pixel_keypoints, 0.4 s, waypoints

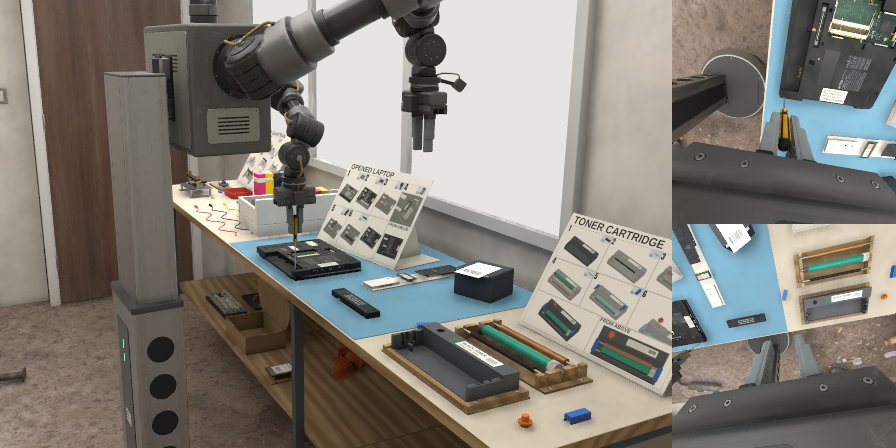R 194 -176 1616, 0 97 24, 48 21 -85, 30. L -115 14 2032, 0 97 24, 93 -9 36, 14. Base. Camera 1457, 0 -97 -24

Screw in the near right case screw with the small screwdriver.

R587301500 L457445500460508495454507505 B500500499
